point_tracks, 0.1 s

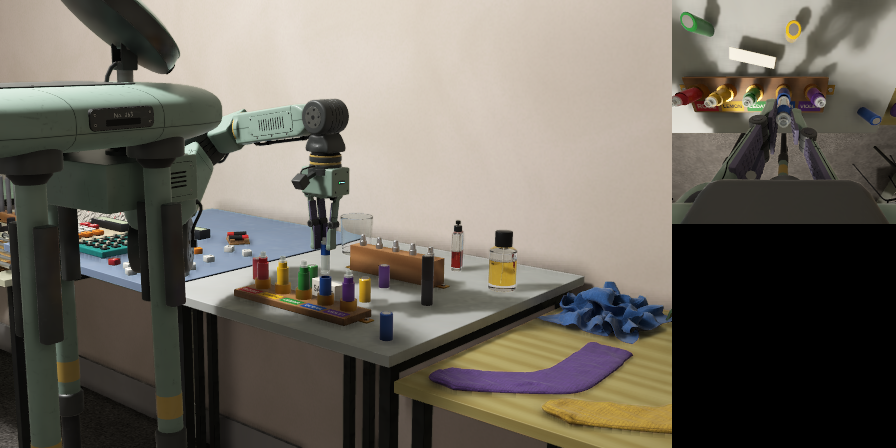R -21 32 1725, 0 98 20, 75 13 -65, 17. Base. Camera 512, 0 -98 -19
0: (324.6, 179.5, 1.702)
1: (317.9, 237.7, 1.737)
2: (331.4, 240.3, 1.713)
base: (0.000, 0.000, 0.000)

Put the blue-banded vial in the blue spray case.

0: (324.6, 182.2, 1.703)
1: (320.9, 240.9, 1.733)
2: (328.3, 242.4, 1.720)
